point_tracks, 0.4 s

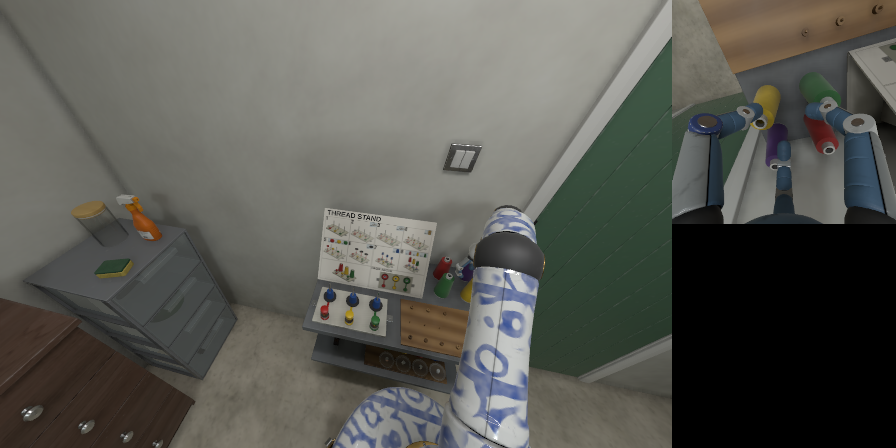R 476 177 787, -1 77 64, -54 -54 64, 56, tips 0 -36 147, 31 18 147, -31 18 146. Base. Camera 786, 0 -76 -65
0: (485.4, 249.7, 0.711)
1: (480.8, 281.0, 0.763)
2: (460.8, 266.2, 0.812)
3: (0.000, -0.036, 0.147)
4: (0.031, 0.018, 0.147)
5: (-0.031, 0.018, 0.146)
base: (0.000, 0.000, 0.000)

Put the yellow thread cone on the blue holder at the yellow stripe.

0: (496.6, 250.4, 0.716)
1: (491.3, 281.3, 0.769)
2: (470.8, 266.5, 0.818)
4: (0.031, 0.018, 0.146)
